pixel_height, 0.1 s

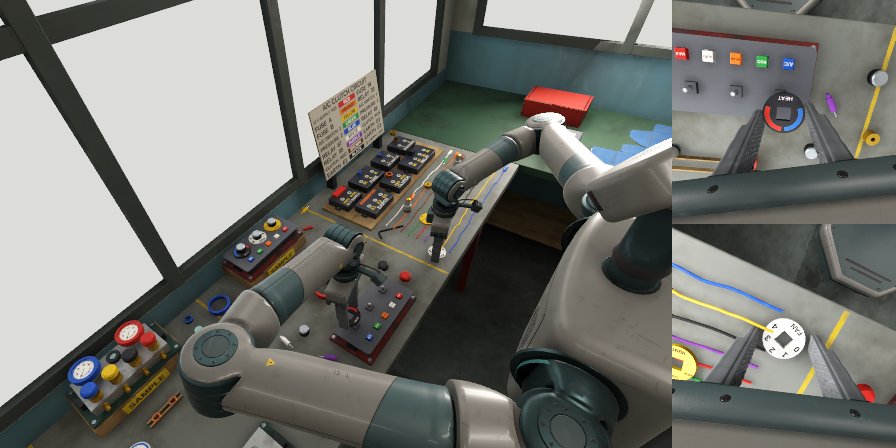R 257 894 802, 0 100 1, -37 1 -93, 68. L -28 810 527, 0 100 0, -38 0 -92, 55. Camera 907, -5 69 73, 100 7 0

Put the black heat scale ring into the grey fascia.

R436249014 L353317079500501500490
